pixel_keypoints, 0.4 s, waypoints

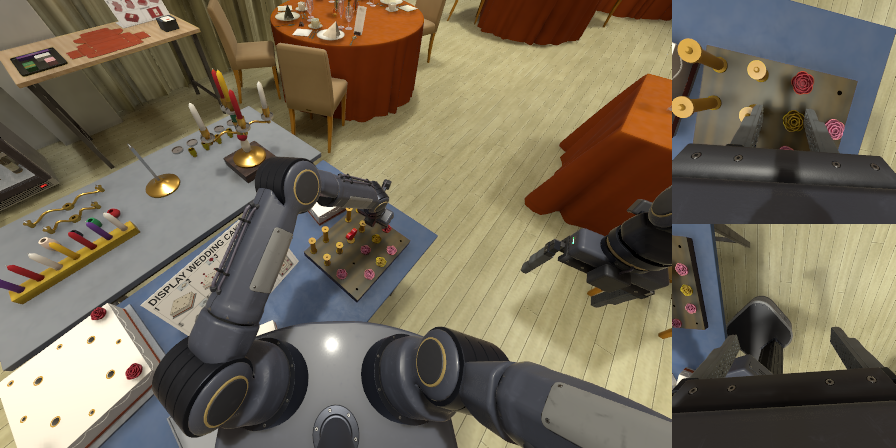R 430 112 465, 0 56 83, 84 45 -31, 110. L 149 -8 892, 20 30 93, 82 48 -33, 49. Base. Head -1 56. Camera 829, 0 -56 -83

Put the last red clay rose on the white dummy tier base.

R785543500 L551477540560501535543488535 B500500500
